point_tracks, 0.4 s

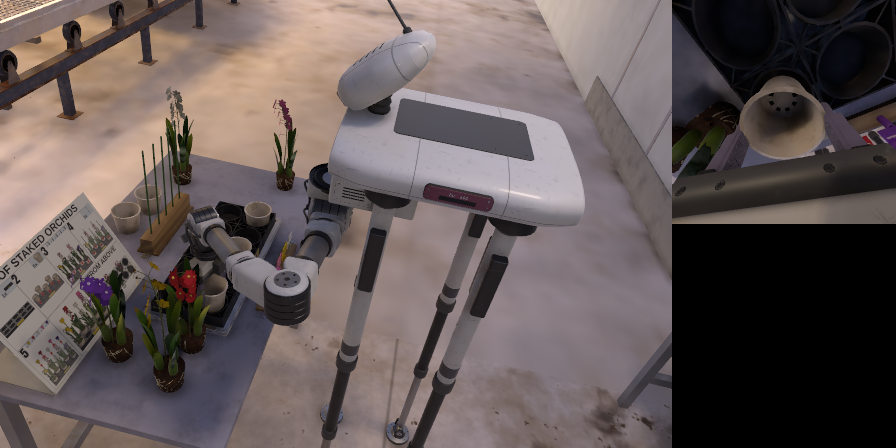R -335 175 1378, -5 81 58, 43 -51 74, 79. Base. Camera 1107, 13 -78 -61
0: (206.7, 253.1, 1.308)
1: (199.4, 299.1, 1.341)
2: (222.0, 276.9, 1.415)
base: (0.000, 0.000, 0.000)

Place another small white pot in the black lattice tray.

0: (207.7, 260.5, 1.323)
1: (200.1, 305.5, 1.357)
2: (222.1, 283.8, 1.430)
